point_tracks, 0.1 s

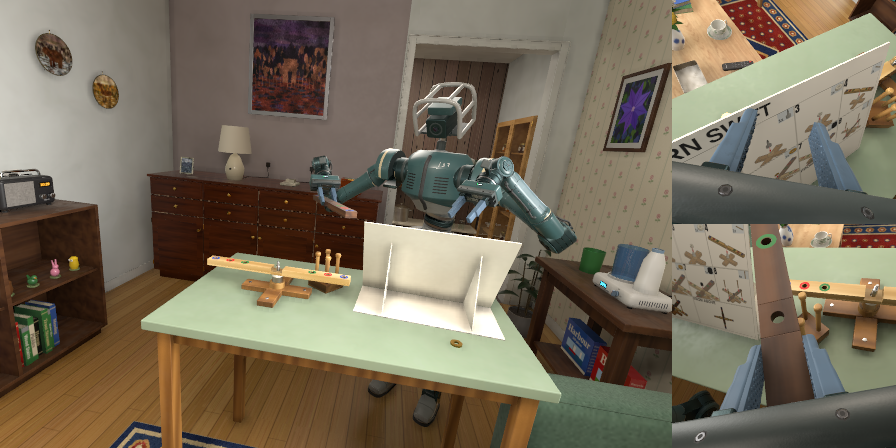R -27 -83 1243, 17 77 -61, -96 -1 -28, 36. L 355 -25 956, -67 68 -29, -59 -25 77, 50. Base. Camera 1264, 9 -97 -24
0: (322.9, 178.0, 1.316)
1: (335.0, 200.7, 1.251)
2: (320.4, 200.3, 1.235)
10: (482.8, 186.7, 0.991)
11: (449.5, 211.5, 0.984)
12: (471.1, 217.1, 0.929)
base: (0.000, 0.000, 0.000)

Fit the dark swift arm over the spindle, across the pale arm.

0: (316.1, 177.2, 1.278)
1: (318.1, 200.4, 1.203)
2: (312.5, 200.0, 1.201)
10: (482.8, 186.7, 0.991)
11: (449.5, 211.6, 0.983)
12: (471.1, 217.2, 0.929)
